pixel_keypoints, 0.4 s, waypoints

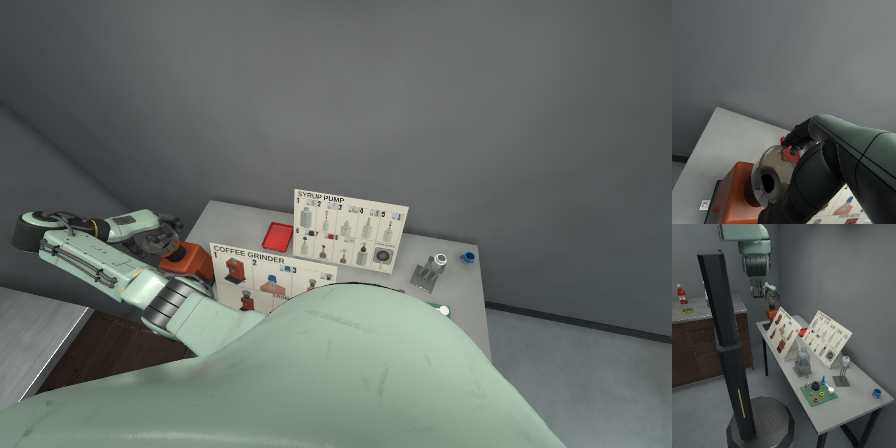R -546 49 756, 0 54 84, 60 -67 43, 96, tips 20 -1 149, 31 114 150, 8 114 150, -14 49 79. Base. Head 12 57. Camera 961, 0 -54 -84

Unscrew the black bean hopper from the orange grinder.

R297490500312540503335505496t500517500i499492500m500491499r500500498 B500500500 E500500
